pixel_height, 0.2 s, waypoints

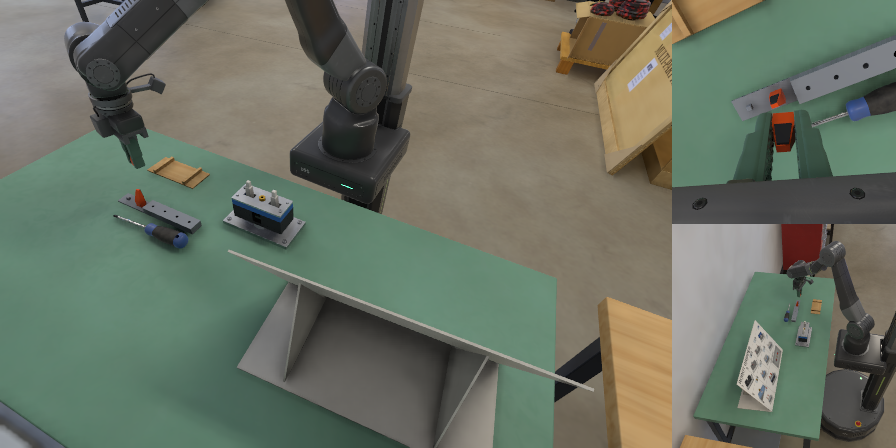R -398 482 634, -1 100 0, 74 1 -68, 15. Base. Camera 612, 5 71 70, 100 -7 0

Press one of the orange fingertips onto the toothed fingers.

R154152155500530498485 B500500500
